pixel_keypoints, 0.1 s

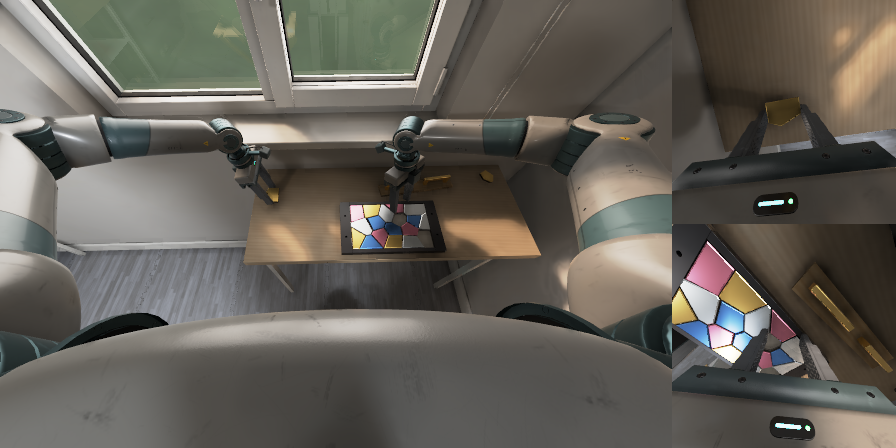R 222 -73 775, 14 59 79, 74 -60 32, 60. L -238 -111 810, 20 46 87, 1 88 -47, 62. Base. Camera 700, 0 -47 -88

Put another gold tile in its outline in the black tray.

R574419480558469483578452480 L421414460437462467440437462 B500500500
